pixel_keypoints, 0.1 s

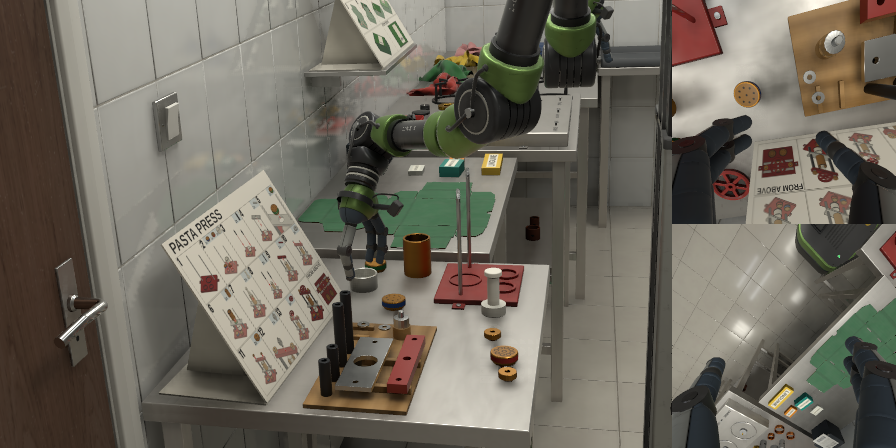R 569 -373 2162, 7 95 32, -86 22 -46, 126, tips 0 -75 146, 12 74 147, -12 74 147. L 49 73 1749, 7 94 32, -53 31 -79, 70, tips 0 44 146, 12 -43 146, -12 -43 146. Base. Camera 1522, -7 -95 -32

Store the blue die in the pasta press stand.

R748176500m500500500 L541465519527566522562545515t500500500i500500500m500500500 B500500500
